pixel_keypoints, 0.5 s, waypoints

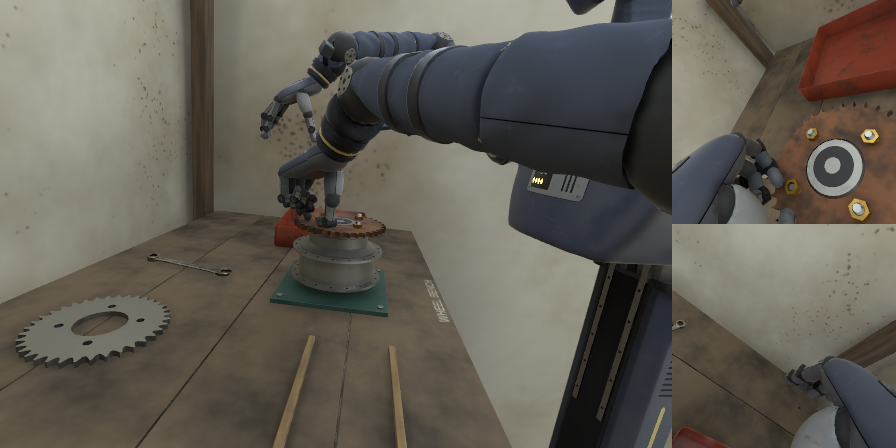R -109 -208 798, -8 97 23, -99 -11 8, 96, tips 15 -12 123, 21 106 124, 4 106 125, -13 107 122, -28 104 102. L -37 3 533, -11 96 27, 62 28 -73, 11, tips 17 -28 106, 18 -66 108, 6 -43 75, -10 -40 66, -21 -39 59. Base. Camera 246, 8 -97 -23

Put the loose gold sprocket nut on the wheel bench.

R455285500 L486385531482503512479495532t500500500i500500500m500500500r500500500l500500500 B500500500
